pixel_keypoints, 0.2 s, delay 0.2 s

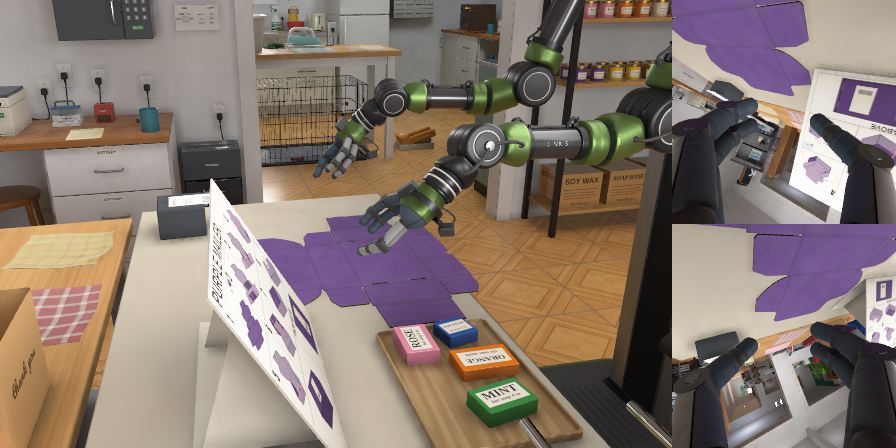R -24 -126 1434, -53 79 -31, 51 0 -86, 53, tips 0 -36 146, 12 34 146, -12 34 146. L 56 20 1045, -71 46 53, -18 61 -77, 53, tips 0 36 146, 12 -34 147, -12 -34 147. Base. Camera 545, -1 -93 -36

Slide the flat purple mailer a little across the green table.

R515391511483447509497446514t500500499i500501500m500501500 L584505516528574514534531517t500500501i500500500m500500500 B500500500
